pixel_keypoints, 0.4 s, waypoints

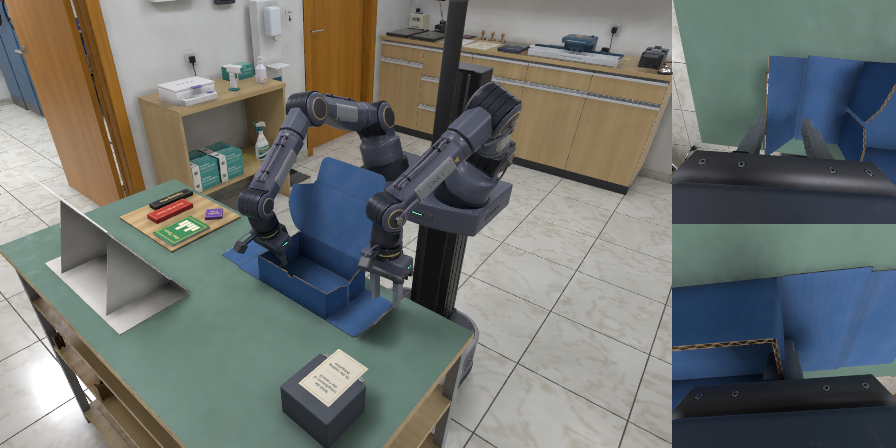R -151 104 1253, 20 68 70, -76 -35 55, 3. L 116 169 1037, 5 87 49, -77 -28 58, 46. Base. Camera 770, 0 -85 -53

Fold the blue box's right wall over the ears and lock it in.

R432515503448557506444554502 L564539466544591474566611483 B500500500
